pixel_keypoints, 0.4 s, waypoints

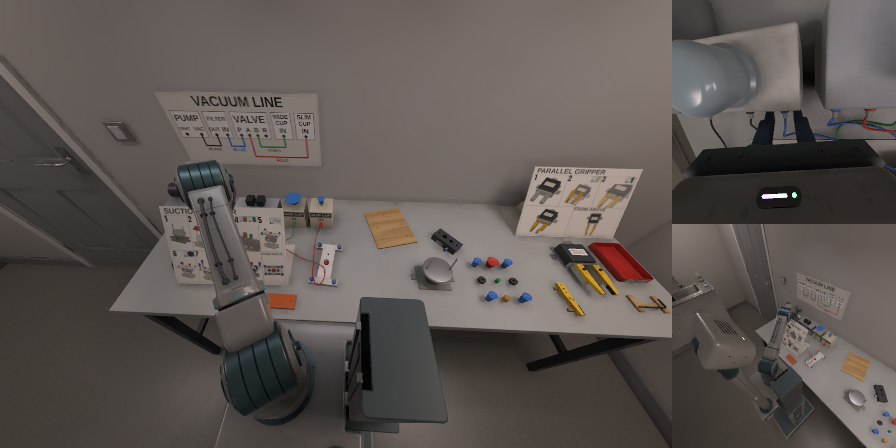R -492 -21 980, -16 56 81, 99 14 9, 27. Base. Head -87 48. Camera 790, 0 -66 -75

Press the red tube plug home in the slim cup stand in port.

R381444472380477462394479462 E500500
